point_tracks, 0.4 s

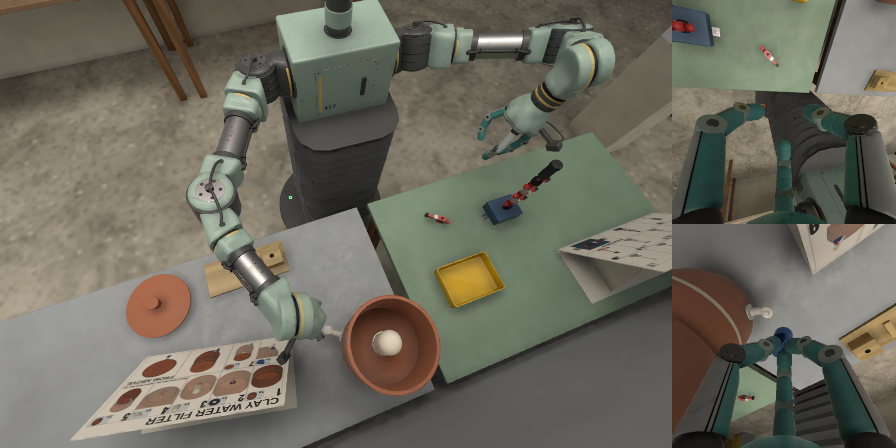R -60 240 782, 8 32 94, -55 -78 31, 4, tips 0 -13 147, 8 5 145, -7 4 146. L 387 -193 779, -28 40 87, -50 71 -49, 52, tips 0 34 147, 29 -17 147, -29 -17 146. Base. Camera 1008, 3 -39 -92
0: (302.2, 317.0, 0.669)
1: (313.5, 323.0, 0.778)
2: (308.5, 314.8, 0.785)
3: (0.000, -0.013, 0.147)
4: (0.008, 0.005, 0.145)
5: (-0.007, 0.004, 0.146)
10: (529.5, 111.1, 0.674)
11: (486.3, 154.3, 0.761)
12: (493.7, 137.3, 0.797)
13: (0.000, 0.034, 0.147)
14: (0.029, -0.017, 0.147)
15: (-0.029, -0.017, 0.146)
base: (0.000, 0.000, 0.000)

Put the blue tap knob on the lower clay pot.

0: (317.8, 323.9, 0.693)
1: (326.5, 328.7, 0.803)
2: (322.9, 321.3, 0.810)
3: (0.000, -0.003, 0.141)
4: (0.006, -0.002, 0.143)
5: (-0.003, -0.004, 0.142)
10: (529.4, 111.1, 0.674)
11: (486.2, 154.3, 0.761)
12: (493.7, 137.3, 0.797)
13: (0.000, 0.034, 0.146)
14: (0.030, -0.017, 0.147)
